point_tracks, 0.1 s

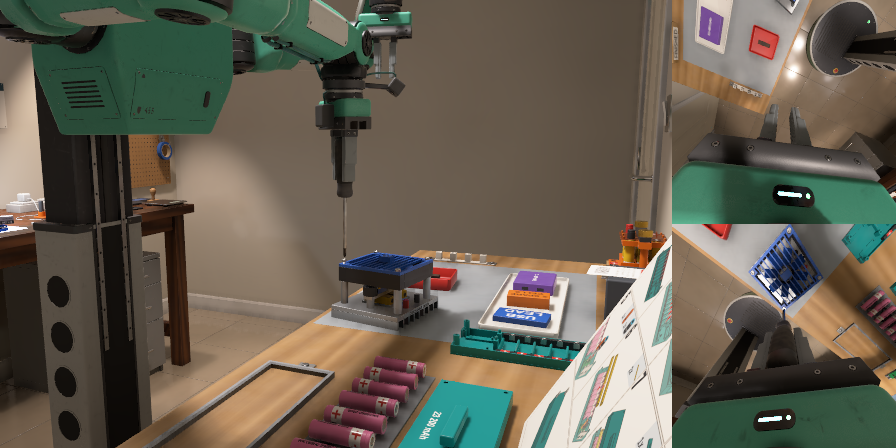R 13 -84 962, 0 99 16, 40 14 -90, 29. L 106 -326 1239, 0 99 14, -98 -2 18, 18. Base. Camera 309, -1 -99 -15
0: (342.8, 99.6, 0.943)
1: (336.8, 171.8, 0.984)
2: (348.9, 173.7, 0.940)
10: (384.7, 14.1, 1.222)
11: (375.4, 72.3, 1.243)
12: (392.9, 71.9, 1.236)
base: (0.000, 0.000, 0.000)

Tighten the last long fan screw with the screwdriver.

0: (343.2, 103.2, 0.944)
1: (340.8, 175.8, 0.972)
2: (345.4, 176.7, 0.953)
10: (384.6, 14.1, 1.222)
11: (375.4, 72.3, 1.243)
12: (392.9, 71.8, 1.236)
